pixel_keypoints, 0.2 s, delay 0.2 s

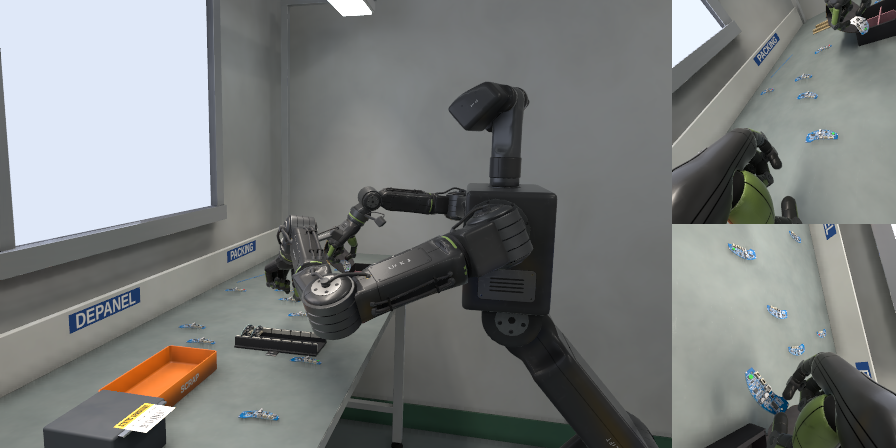R 19 121 1674, 1 87 49, -90 22 -37, 8, tips 18 30 107, 18 61 108, 6 44 64, -10 42 58, -22 41 52. L -109 181 1290, 4 97 24, 49 19 -85, 21, tips 17 -22 106, 17 -71 107, 6 -44 74, -10 -40 66, -22 -39 60. Base. Camera 444, 1 -99 -14

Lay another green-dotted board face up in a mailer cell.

R518505533523546539518547544t500501498i501495497m500500500r500499500l500500500 L453537558456609548452600554t500500500i500500500m500500500r500500500l500500500 B500500500
